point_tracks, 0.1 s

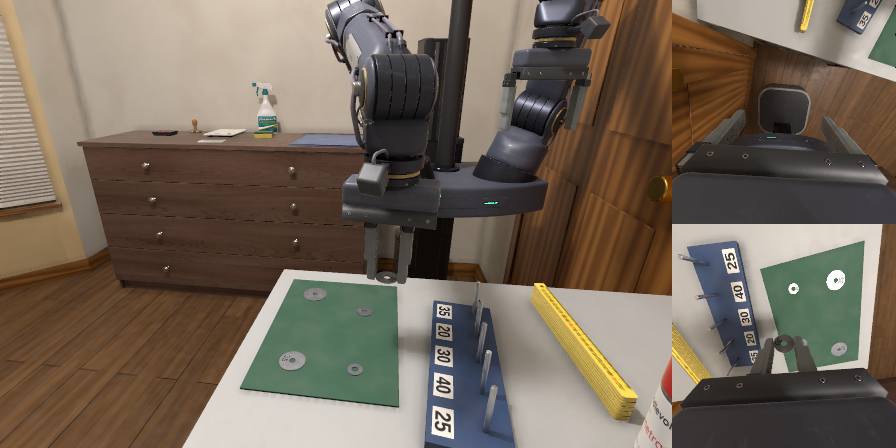R 67 61 479, 0 93 37, -96 -10 26, 29. L 367 -183 663, 1 93 37, -100 2 -3, 110. Camera 1149, 0 -93 -37
0: (391.2, 180.3, 0.434)
1: (405.0, 271.9, 0.472)
2: (368.1, 266.9, 0.485)
10: (551.5, 48.8, 0.618)
11: (502.0, 122.4, 0.661)
12: (572.4, 121.6, 0.665)

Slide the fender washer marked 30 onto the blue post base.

0: (436.4, 181.3, 0.410)
1: (435.1, 275.9, 0.452)
2: (418.7, 273.7, 0.458)
10: (551.6, 48.9, 0.618)
11: (502.0, 122.4, 0.661)
12: (572.5, 121.7, 0.665)
